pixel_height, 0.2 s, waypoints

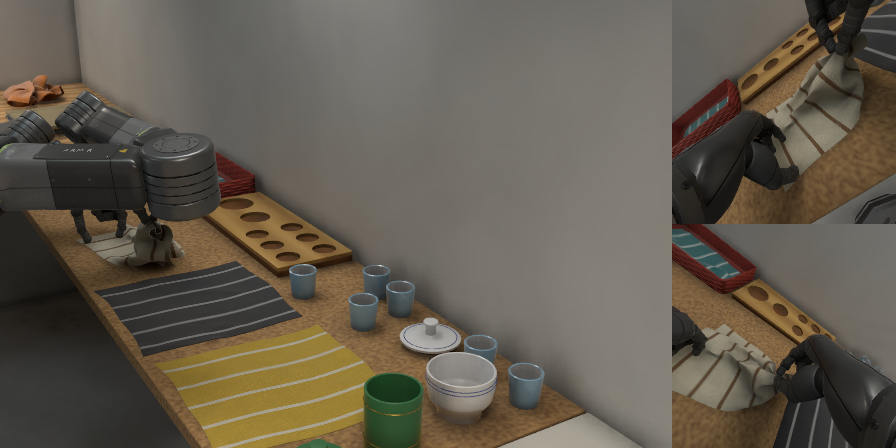R -322 514 1394, -6 99 9, 82 0 57, 0, tips 18 41 123, 19 55 124, 7 45 62, -10 43 56, -22 42 51. L -438 587 1501, 5 99 -10, -91 0 -42, 26, tips 16 -20 124, 15 -78 126, 6 -44 74, -9 -40 66, -22 -39 59. Base. Camera 602, 0 35 94, 100 0 0

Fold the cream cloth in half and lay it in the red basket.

R149216088500500500501t500516493i501484493m500500500r499500501l500500500 L095235013500500501502t500504500i500502500m500501500r500500500l500500500 B500500500
